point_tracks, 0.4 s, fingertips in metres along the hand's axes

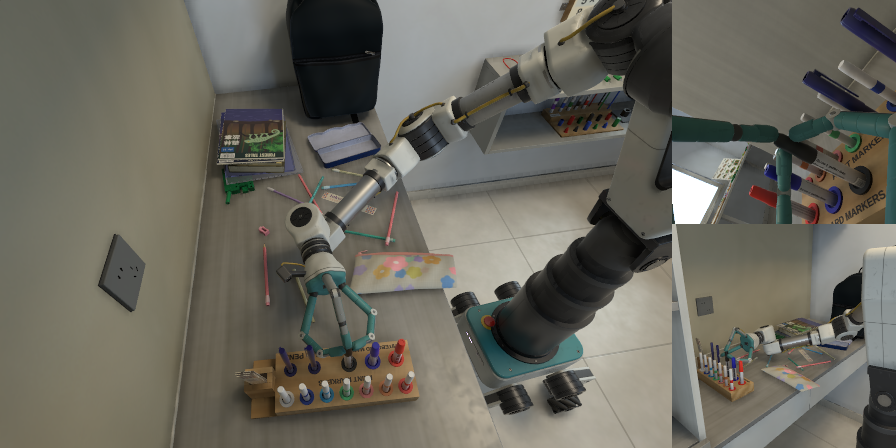R 27 221 543, 30 75 -59, 4 61 79, 13, tips 0 -13 167, 11 6 167, -12 7 167. Base. Camera 697, -3 -61 -79
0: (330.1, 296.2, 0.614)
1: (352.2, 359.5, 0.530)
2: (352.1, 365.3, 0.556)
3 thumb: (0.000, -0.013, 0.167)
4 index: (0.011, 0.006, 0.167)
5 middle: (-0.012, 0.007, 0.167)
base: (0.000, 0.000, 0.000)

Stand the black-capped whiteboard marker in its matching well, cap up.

0: (330.1, 297.4, 0.616)
1: (352.1, 360.3, 0.532)
2: (352.0, 366.5, 0.560)
3 thumb: (0.000, -0.014, 0.167)
4 index: (0.012, 0.007, 0.167)
5 middle: (-0.013, 0.008, 0.167)
